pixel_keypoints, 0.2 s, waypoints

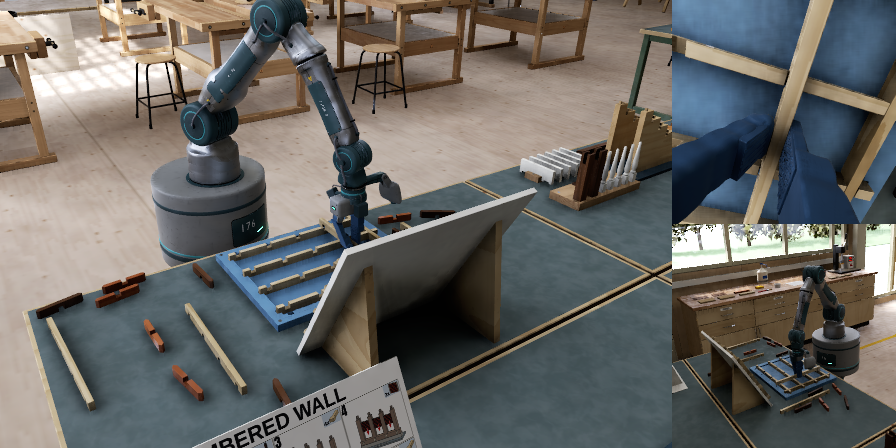R 48 52 1585, 3 88 48, 84 -28 46, 11. Base. Camera 825, 0 -88 -47

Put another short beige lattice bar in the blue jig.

R516471502514532503520529500 B500500500
